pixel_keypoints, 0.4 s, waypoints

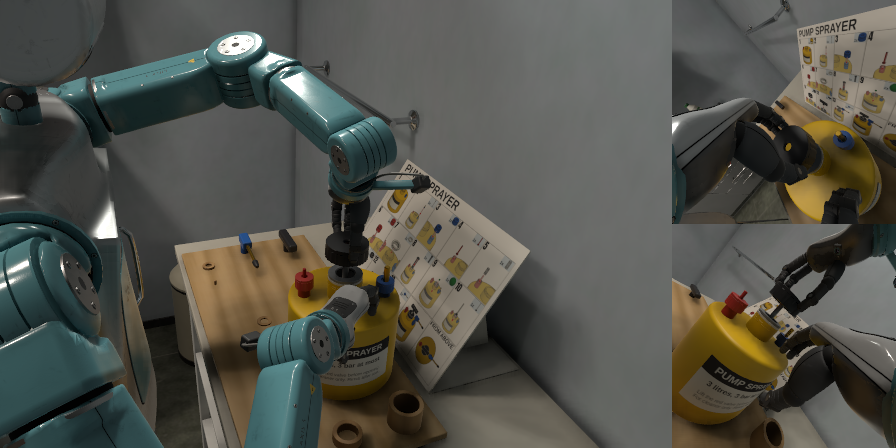R 28 164 827, 21 55 81, 44 -79 42, 70, tips 15 5 125, 24 89 125, 6 89 125. L 19 28 871, -4 88 47, 19 47 -86, 63, tips 16 -9 125, 24 -87 126, 6 -87 125. Base. Camera 696, 5 -88 -47

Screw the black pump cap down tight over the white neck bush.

R501611503504704502530624504t500499500i500500500m500500500 L514443514514560521506528506t501480498i499510500m500510499 B500500500
